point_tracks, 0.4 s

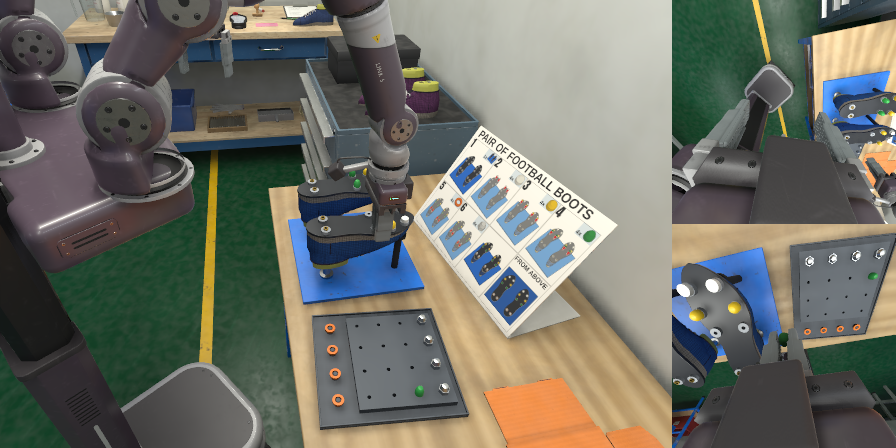R 85 13 819, -2 79 61, 19 60 -77, 14. L -294 -352 974, -3 79 62, 99 12 -11, 94. Base. Camera 724, 3 -79 -62
0: (385.8, 176.1, 0.746)
1: (377.4, 224.6, 0.833)
2: (382.2, 235.6, 0.806)
10: (196.2, 9.9, 0.900)
11: (229.4, 69.9, 0.968)
12: (181.3, 65.7, 0.980)
base: (0.000, 0.000, 0.000)

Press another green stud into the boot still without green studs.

0: (376.8, 147.5, 0.819)
1: (370.5, 196.5, 0.901)
2: (373.0, 201.9, 0.885)
10: (196.2, 9.8, 0.900)
11: (229.4, 69.8, 0.968)
12: (181.3, 65.7, 0.980)
